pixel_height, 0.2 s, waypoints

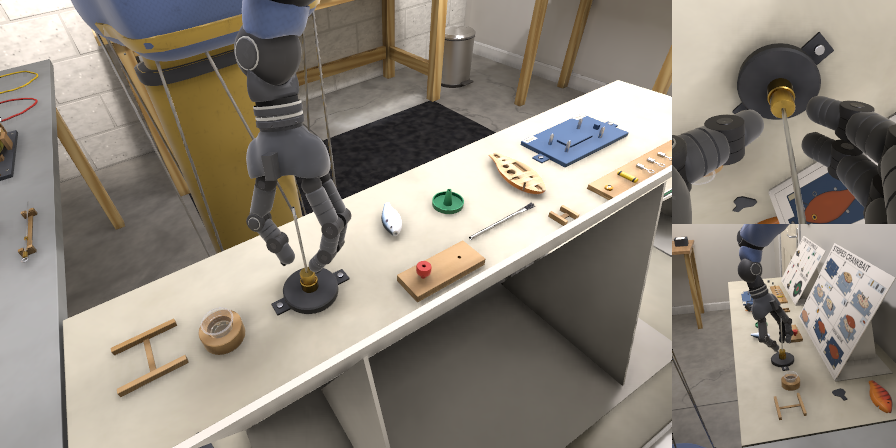R -87 404 400, 3 95 -32, 95 -13 -29, 30, tips 0 -27 176, 15 26 178, -15 25 178. Base. Camera 484, -6 66 75, 100 10 0

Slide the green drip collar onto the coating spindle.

R299230118501500500501t500500500i500500500m500501500 B500500500
